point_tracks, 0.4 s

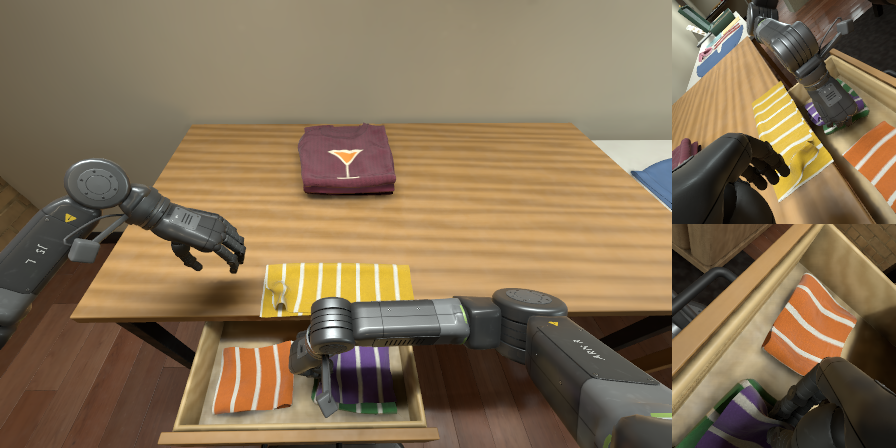R -27 315 590, 39 60 70, -92 25 29, 0, tips 16 36 124, 22 51 126, 3 51 126, -12 47 122, -28 49 109. L -232 80 527, -1 66 76, -100 0 -1, 53, tips 15 -12 124, 21 -81 125, 4 -81 125, -12 -82 122, -28 -83 109. Base. Head 0 46. Camera 1375, 0 -65 -76
0: (295.2, 354.6, 0.506)
1: (326.7, 369.0, 0.587)
2: (318.2, 369.9, 0.593)
3: (0.016, 0.036, 0.124)
4: (0.022, 0.051, 0.126)
5: (0.003, 0.051, 0.126)
6: (-0.012, 0.047, 0.122)
7: (-0.028, 0.049, 0.109)
10: (190.0, 224.1, 0.437)
11: (195.4, 264.8, 0.527)
12: (233.6, 264.8, 0.528)
13: (0.015, -0.012, 0.124)
14: (0.021, -0.081, 0.125)
15: (0.004, -0.081, 0.125)
16: (-0.012, -0.082, 0.122)
17: (-0.028, -0.083, 0.109)
base: (0.000, 0.000, 0.000)
head: (0.000, 0.799)

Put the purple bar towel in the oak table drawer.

0: (294.7, 355.2, 0.507)
1: (326.2, 369.3, 0.588)
2: (317.8, 370.1, 0.594)
3: (0.019, 0.063, 0.112)
4: (0.019, 0.035, 0.119)
5: (0.004, 0.044, 0.122)
6: (-0.013, 0.050, 0.122)
7: (-0.029, 0.052, 0.110)
10: (190.1, 224.1, 0.437)
11: (195.4, 264.7, 0.527)
12: (233.8, 264.8, 0.528)
13: (0.015, -0.013, 0.124)
14: (0.020, -0.081, 0.126)
15: (0.004, -0.080, 0.125)
16: (-0.013, -0.081, 0.122)
